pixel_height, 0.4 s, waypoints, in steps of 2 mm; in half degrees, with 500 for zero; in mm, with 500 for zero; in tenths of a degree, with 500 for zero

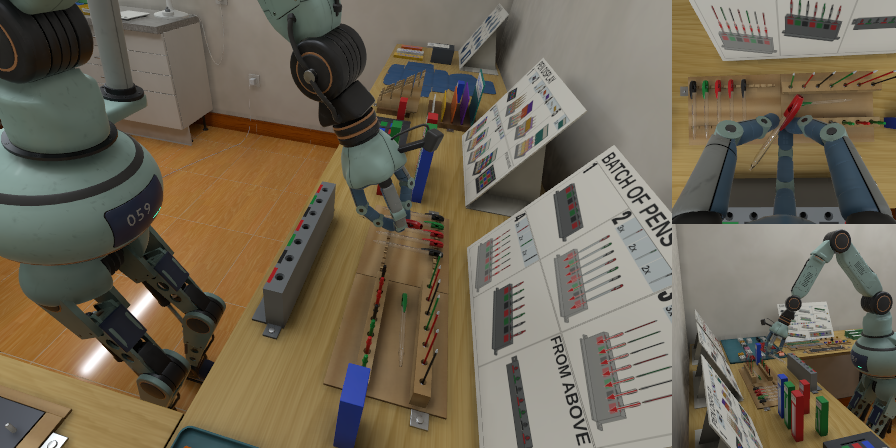R 118 340 439, 47 87 -11, -66 26 -71, 6, tips 0 -15 146, 7 6 144, -7 6 144. Base. Camera 1270, 4 62 78, 100 -6 0

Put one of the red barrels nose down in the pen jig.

R358209482478541467494t500508496i496496497m504496497
